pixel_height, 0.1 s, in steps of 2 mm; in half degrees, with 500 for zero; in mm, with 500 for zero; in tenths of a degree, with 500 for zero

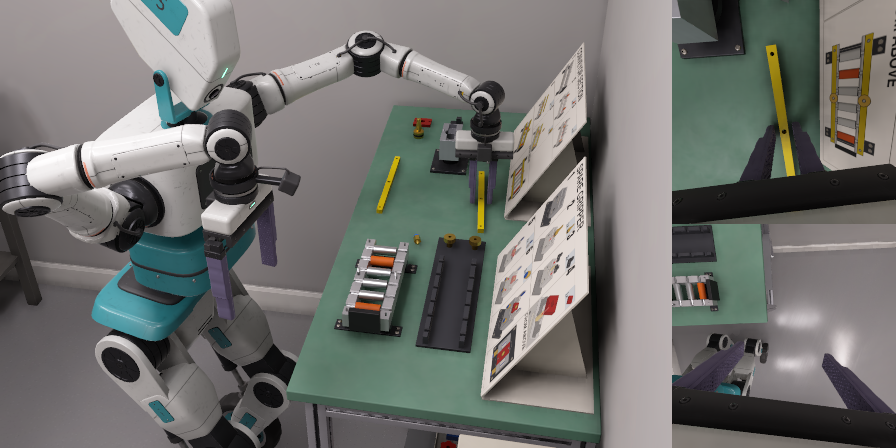R -173 811 1021, 0 100 0, -40 0 -92, 128. L 294 1090 1667, 0 100 0, 99 0 -15, 28. Base. Camera 1956, -3 57 82, 100 5 0

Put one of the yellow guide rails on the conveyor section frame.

R248282573 L480196433500500500472 B500500500
